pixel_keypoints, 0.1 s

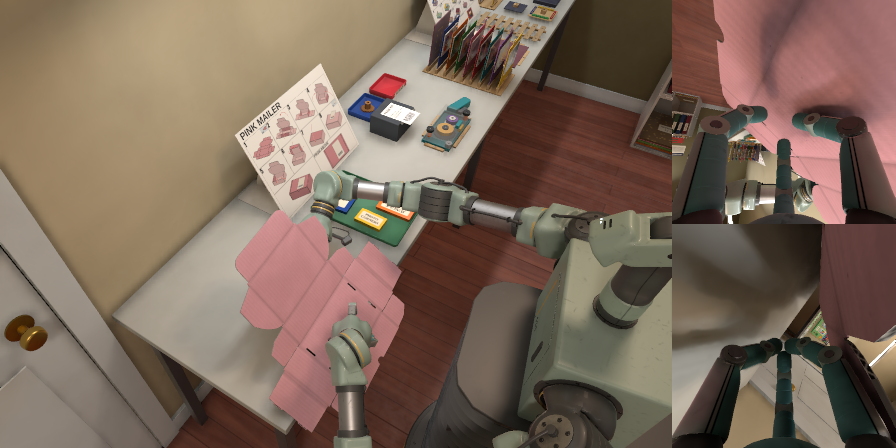R -87 118 1261, -32 93 -21, -15 -27 -95, 5, tips 0 -11 146, 8 5 146, -9 6 146. L 43 248 1217, 8 -2 100, -86 50 8, 37, tips 0 19 142, 26 -15 147, -26 -15 147. Base. Camera 1105, 0 -66 -75

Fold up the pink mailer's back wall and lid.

R481504486473574498472573491t500499501i501501500m499499500 L513670511502664511529640509t500534508i500500500m499500500 B500500500
